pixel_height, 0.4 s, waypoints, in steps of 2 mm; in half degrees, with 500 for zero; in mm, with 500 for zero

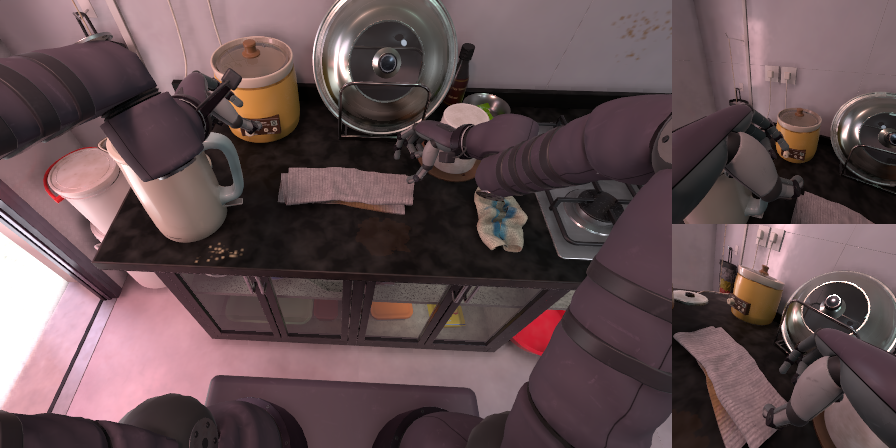R 155 572 580, -38 92 11, -40 -27 88, 31, tips 15 7 140, 15 71 141, 7 35 80, -9 32 70, -22 32 63. L -154 376 506, 42 72 56, 61 24 -76, 25, tips 15 -12 140, 15 -70 141, 6 -35 80, -9 -32 70, -22 -32 63. Camera 1466, 0 81 59, 100 0 0

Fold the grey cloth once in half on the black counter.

R407163446487534505491t500508499i501488498m500500498r500500499l500500499 L269102537492524533490t501491499i501508498m500500498r500500499l500500499
